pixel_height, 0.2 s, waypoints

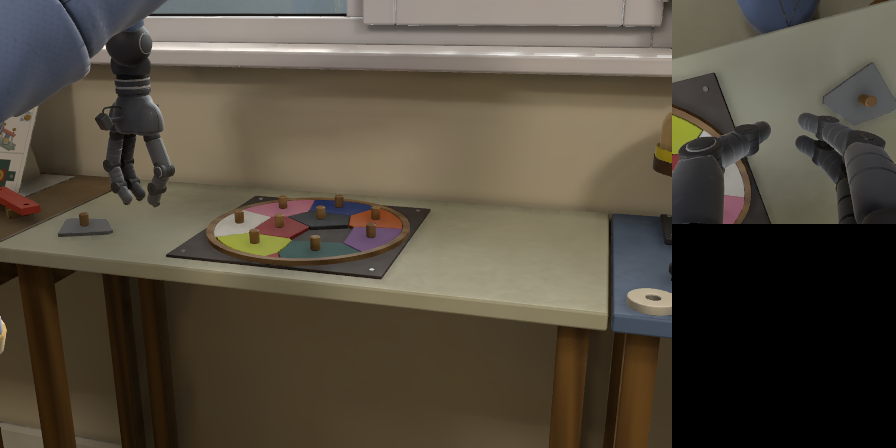R -354 380 1383, 0 100 0, -82 0 57, 31, tips 0 -28 177, 15 26 179, -15 26 178. Base. Camera 455, -1 31 95, 100 2 0

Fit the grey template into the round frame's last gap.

R117189076501498500501t500500500i500501500m500500500 B500500500
